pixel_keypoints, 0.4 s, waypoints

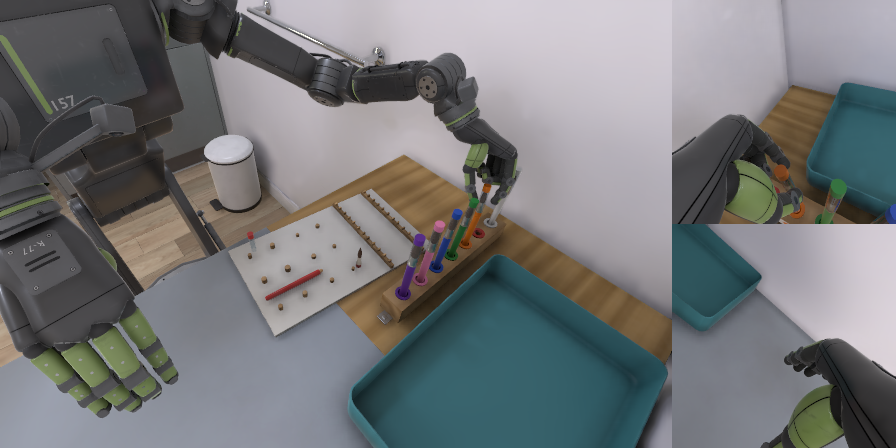R -202 111 337, -2 69 73, 70 53 -48, 96, tips 15 -12 123, 21 106 124, 4 106 125, -13 107 122, -28 104 102. L 270 -50 607, -6 96 28, -100 -7 4, 12, tips 15 -28 124, 15 -66 125, 6 -43 74, -10 -41 66, -22 -40 60. Base. Camera 570, 2 -69 -73

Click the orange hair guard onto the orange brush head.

R234555501278608501326726501 L655351526640452503652454503t500494500i501508500m500500500r500501500l500500500 B500500500
